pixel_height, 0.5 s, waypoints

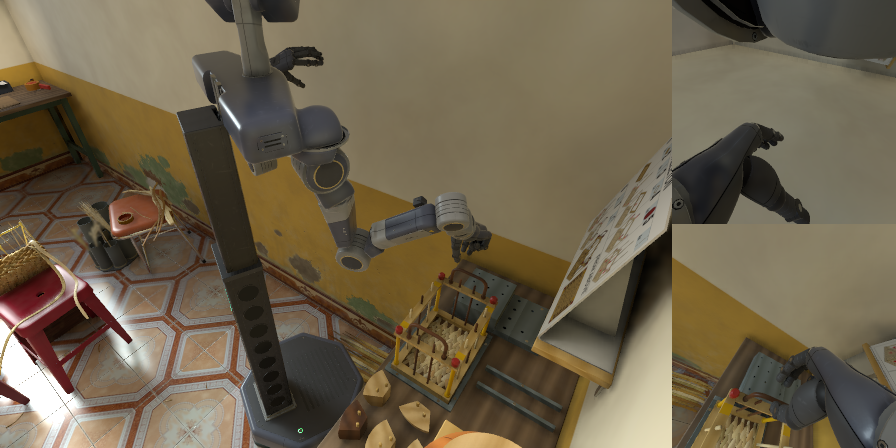R 297 692 743, 2 100 1, 73 -3 69, 27, tips 15 26 125, 23 68 125, 6 68 126, -10 40 66, -21 39 60. L -100 379 1278, 82 45 36, -57 73 38, 96, tips 15 12 123, 21 -106 124, 4 -106 125, -13 -107 122, -28 -104 102. Base. Camera 980, -3 62 79, 100 5 0

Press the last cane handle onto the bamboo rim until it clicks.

R441228311504537495501t500500500i500500500m500500500r500500500l500500499 L309073600 B500500500
